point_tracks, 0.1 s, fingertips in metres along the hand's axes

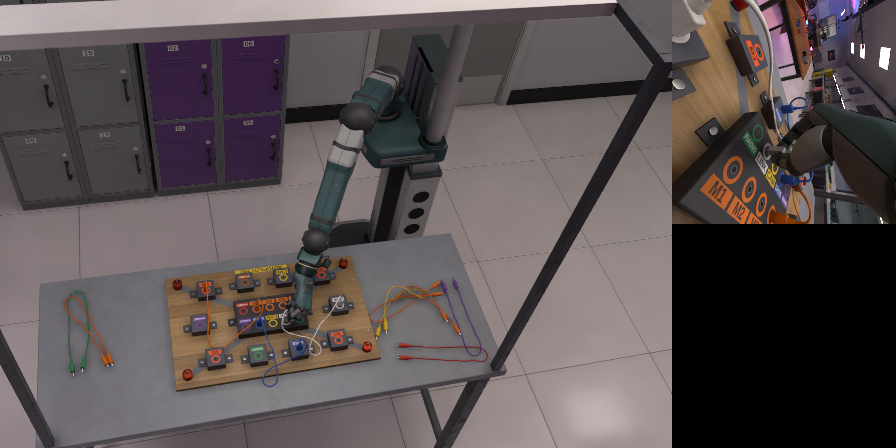R -139 264 2083, -59 64 50, 23 73 -65, 0, tips 14 39 123, 16 57 125, 7 45 62. Base. Camera 1846, 10 -63 -77
0: (310.4, 290.2, 2.023)
1: (285.8, 312.1, 2.090)
2: (287.1, 317.7, 2.077)
3 thumb: (0.014, 0.039, 0.123)
4 index: (0.016, 0.057, 0.125)
5 middle: (0.007, 0.045, 0.062)
base: (0.000, 0.000, 0.000)

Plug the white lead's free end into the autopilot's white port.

0: (310.1, 291.7, 2.029)
1: (285.9, 313.2, 2.097)
2: (287.2, 318.8, 2.084)
3 thumb: (0.018, 0.056, 0.116)
4 index: (0.019, 0.038, 0.116)
